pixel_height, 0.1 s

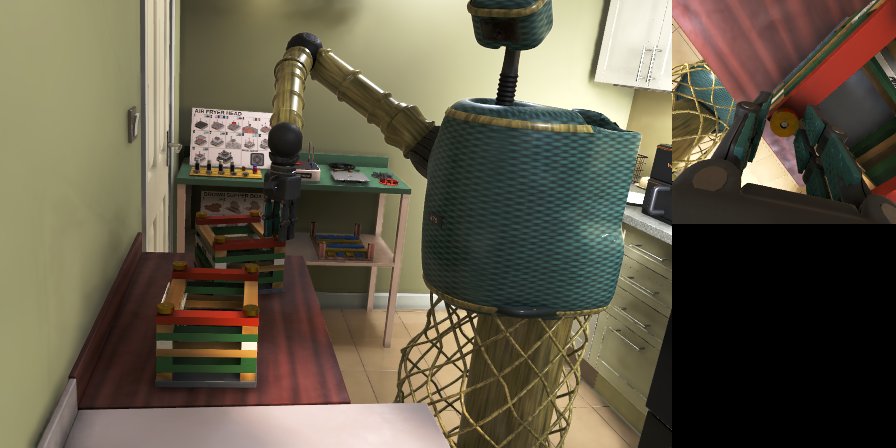R -104 460 1436, -1 100 0, -79 0 61, 37. Base. Camera 626, 2 29 96, 100 -9 0

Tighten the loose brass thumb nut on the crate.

R278230165500449500500 B500500500
